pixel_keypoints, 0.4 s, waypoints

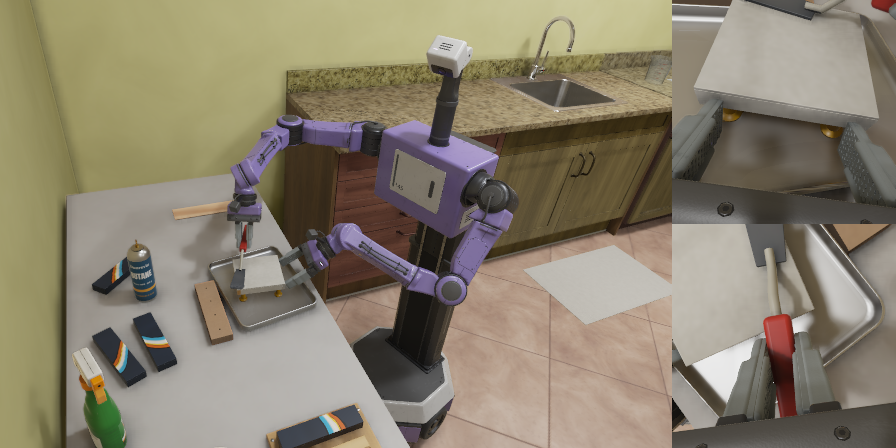R -277 58 1462, -6 97 25, -100 -5 -6, 19. L -147 144 1451, -86 51 8, -27 -56 79, 94. Base. Camera 987, 8 -82 -56

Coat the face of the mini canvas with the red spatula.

R421469507423527507416526508 L484540500 B500500500
